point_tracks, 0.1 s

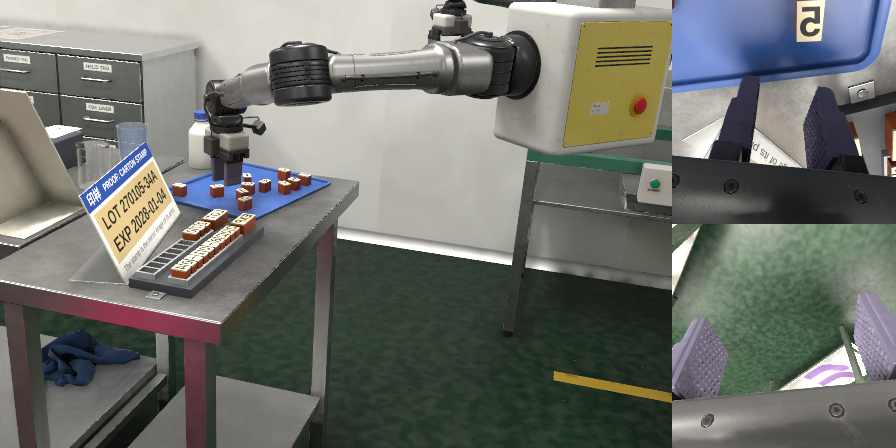R 305 -458 2068, -5 94 35, 86 -14 50, 94. L -236 -101 1653, -5 94 34, 66 29 -69, 35. Base. Camera 572, 5 -94 -35
0: (452.7, 6.7, 2.026)
1: (431.3, 53.4, 2.039)
2: (464.5, 52.1, 2.096)
10: (225.6, 121.2, 1.611)
11: (232.8, 179.3, 1.634)
12: (218.3, 172.9, 1.672)
base: (0.000, 0.000, 0.000)

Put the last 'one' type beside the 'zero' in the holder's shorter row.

0: (452.7, 6.6, 2.026)
1: (431.3, 53.3, 2.040)
2: (464.5, 52.1, 2.096)
10: (234.5, 114.5, 1.674)
11: (239.5, 170.7, 1.694)
12: (229.2, 164.2, 1.737)
